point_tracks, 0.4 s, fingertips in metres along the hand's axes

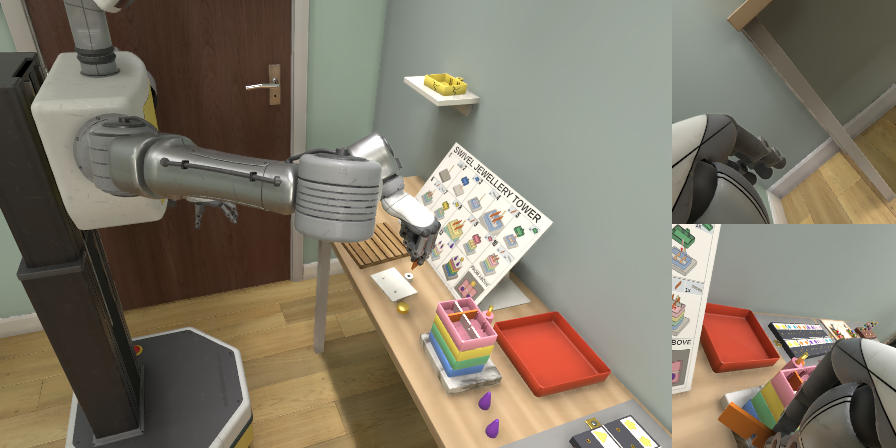R 167 70 916, 1 87 48, 78 29 -55, 0, tips 18 47 133, 18 60 136, 7 49 68, -11 47 60. L -403 -3 1479, 5 76 65, -96 22 -18, 104, tips 9 10 133, 25 -112 135, 7 -113 135, -11 -113 131. Base. Camera 1550, 6 -81 -58
0: (419.9, 205.0, 0.858)
1: (411.0, 255.0, 0.921)
2: (419.5, 258.2, 0.910)
3 thumb: (0.018, 0.047, 0.133)
4 index: (0.018, 0.060, 0.136)
5 middle: (0.007, 0.049, 0.068)
6 ring: (-0.011, 0.047, 0.060)
10: (206.6, 193.5, 1.401)
11: (196.3, 226.1, 1.468)
12: (233.4, 218.2, 1.491)
13 thumb: (0.009, 0.010, 0.133)
14 index: (0.025, -0.112, 0.135)
15 middle: (0.007, -0.113, 0.135)
16 ring: (-0.011, -0.113, 0.131)
base: (0.000, 0.000, 0.000)

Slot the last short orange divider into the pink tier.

0: (448.7, 228.7, 0.799)
1: (435.7, 280.8, 0.861)
2: (443.2, 286.0, 0.846)
3 thumb: (0.022, 0.084, 0.111)
4 index: (0.027, 0.015, 0.106)
